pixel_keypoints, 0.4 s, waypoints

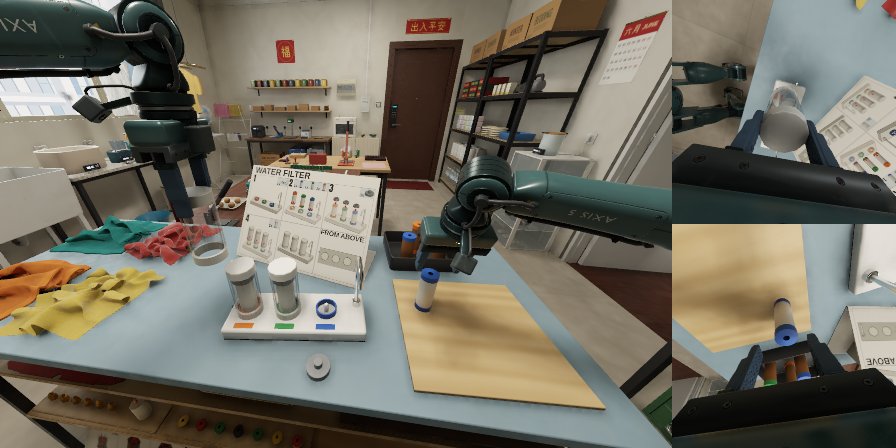R 210 85 463, 4 67 74, -99 -5 10, 63. L -226 -35 361, 0 89 46, -2 -46 89, 55. Base. Head -5 28. Camera 432, 0 -89 -46

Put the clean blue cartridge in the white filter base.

R609531596611581579572577578 L335343500370455488348478513 B500500500
